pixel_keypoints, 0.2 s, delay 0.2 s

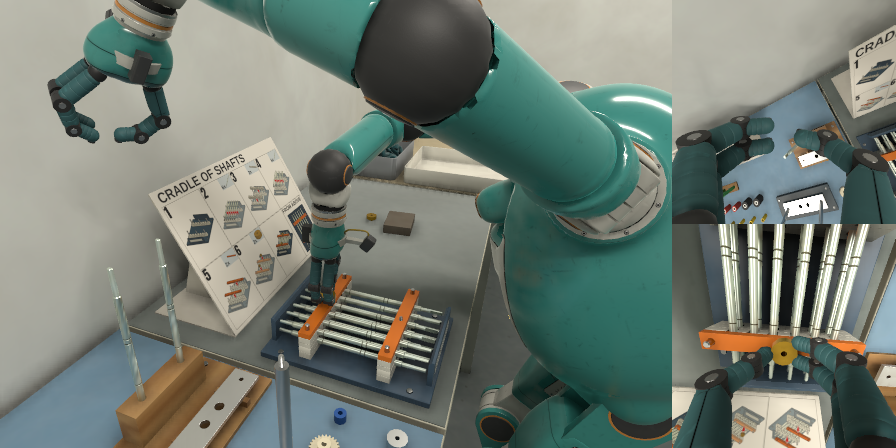R -16 126 817, -3 90 44, -25 42 -87, 19, tips 0 -20 145, 12 16 146, -12 16 146. L -283 -105 540, -51 72 46, 71 5 70, 19, tips 0 18 129, 12 -17 131, -12 -17 130. Base. Camera 554, 1 -90 -43

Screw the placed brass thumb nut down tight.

R493513499498597483485602515t500528486i500479491m500478490 L299238500287375503249365497t500500500i500500500m500500500 B500500500
